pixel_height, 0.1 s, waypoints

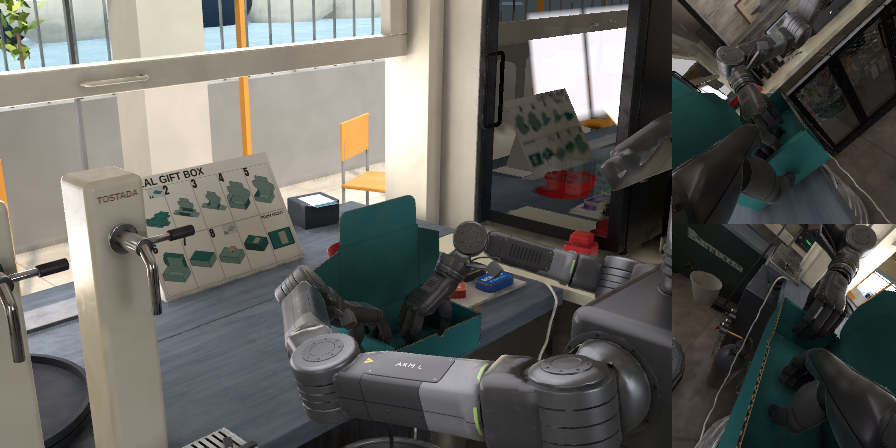R 173 711 1413, 0 100 1, -88 1 -48, 32, tips 17 23 124, 20 71 125, 4 71 125, -13 72 122, -28 73 109. L 55 691 1321, 17 97 15, -78 23 -57, 16, tips 16 -36 123, 20 -67 125, 4 -67 125, -12 -66 121, -27 -65 109. Base. Camera 729, -1 31 95, 100 2 0

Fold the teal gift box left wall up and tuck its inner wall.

R430346006500500499501t497499500i501501501m501500500l500500500 L371355037487500516486t503469485i500518494m501508497r500503499l500500500 B500500500
